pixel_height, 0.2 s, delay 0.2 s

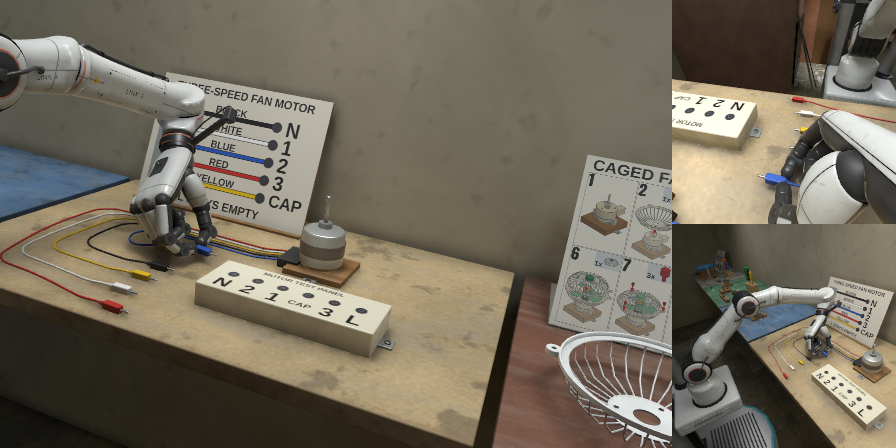R -188 432 998, 49 86 -16, -44 9 -89, 0, tips 24 54 154, 26 82 156, 9 62 96, -14 58 86, -30 57 78. Base. Camera 444, 4 33 94, 99 -13 0

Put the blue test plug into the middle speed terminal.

R206237044526518512501t502515493i503485493m500501495r499501495l499502495 B500500500
